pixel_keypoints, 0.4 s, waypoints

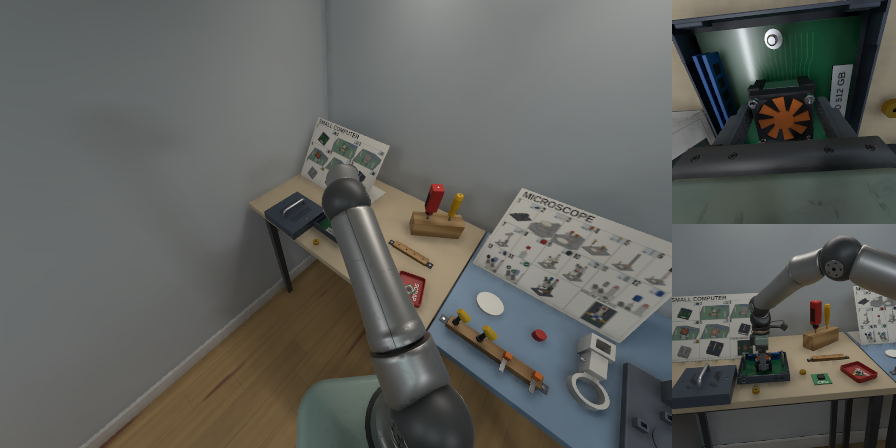R 40 -15 989, 0 69 72, -68 53 -51, 76. Head -5 46. Camera 740, 0 -70 -72

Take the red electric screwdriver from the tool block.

R511449472
